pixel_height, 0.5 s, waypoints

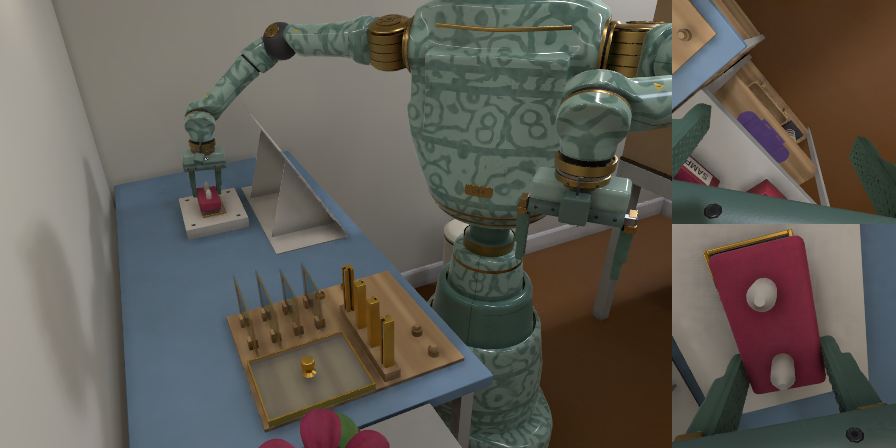R -400 615 1311, -10 99 1, -93 -9 -34, 55. L 291 410 593, 0 100 0, 88 0 -48, 110. Base. Camera 685, -3 49 87, 100 6 0

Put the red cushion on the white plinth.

R209192063500499500492 L566258275 B500500500
